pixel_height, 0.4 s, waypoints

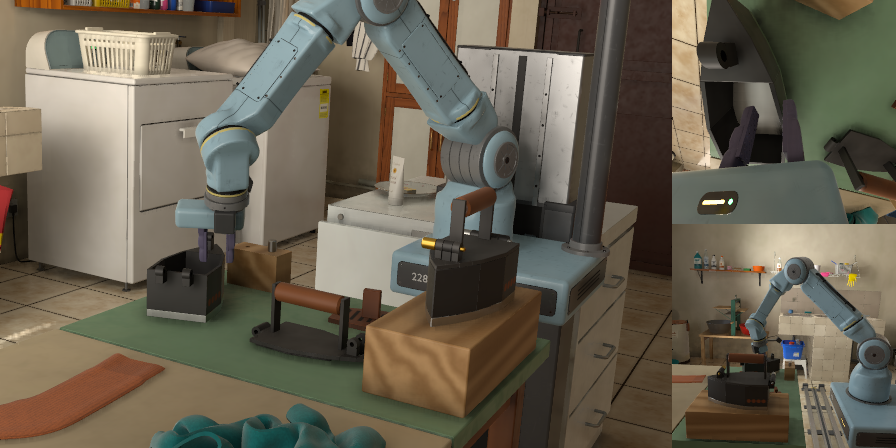R -154 383 1422, -1 97 25, 100 0 3, 30. Base. Camera 467, 1 22 97, 100 -6 0

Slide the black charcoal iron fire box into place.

R222274050500500500500 B500500500
